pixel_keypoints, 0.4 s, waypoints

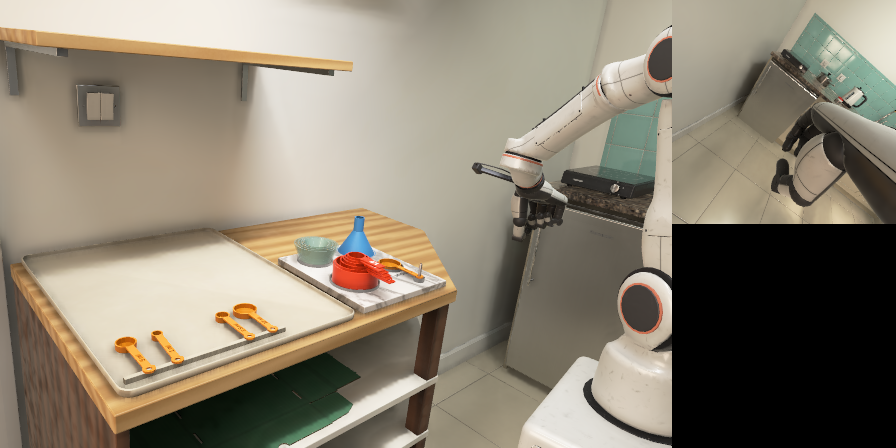R 489 36 1346, 2 90 43, 67 -33 66, 6, tips 24 47 154, 25 86 157, 9 62 105, -14 57 94, -30 55 84. Base. Camera 1328, 9 -95 -30

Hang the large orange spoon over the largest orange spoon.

R684435462675504466676500465t500500500i499499500m499500501r500500500l500500499 B500500500
